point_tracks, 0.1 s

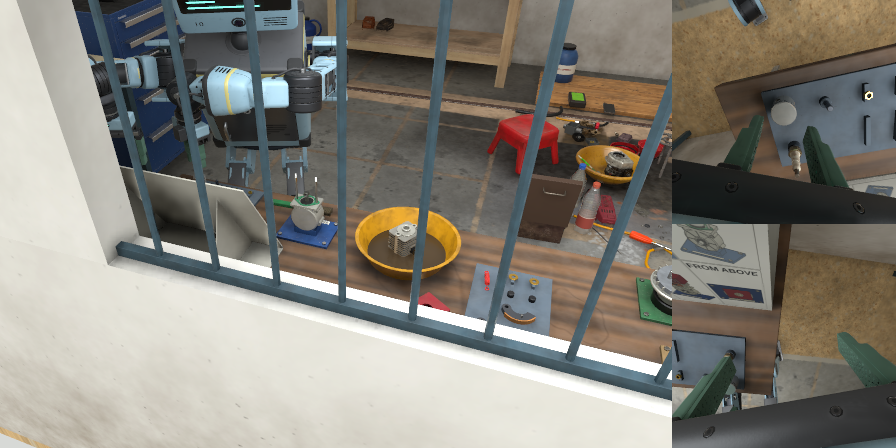R -546 -163 1363, 0 79 61, -100 0 0, 110. L -389 -178 1509, 0 80 60, 70 43 -58, 44. Base. Camera 846, -1 -80 -60
0: (106.4, 114.7, 1.290)
1: (144.6, 158.1, 1.363)
2: (93.1, 158.4, 1.363)
10: (188.6, 119.9, 1.437)
11: (202.0, 163.4, 1.490)
12: (189.4, 155.1, 1.527)
base: (0.000, 0.000, 0.000)

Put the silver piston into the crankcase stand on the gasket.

10: (188.6, 119.8, 1.437)
11: (202.0, 163.3, 1.490)
12: (189.4, 155.1, 1.527)
